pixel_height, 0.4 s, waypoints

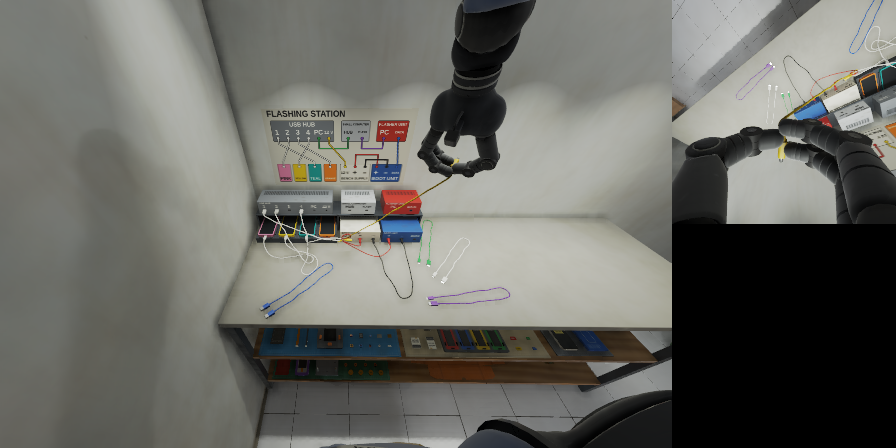R 247 224 446, 23 93 30, -79 0 61, 0, tips 0 -12 159, 15 3 159, -15 11 160. Base. Camera 760, 0 65 76, 100 0 0

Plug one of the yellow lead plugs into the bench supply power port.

R450167541500499500500t500509495i500495497m500491495 B500500500
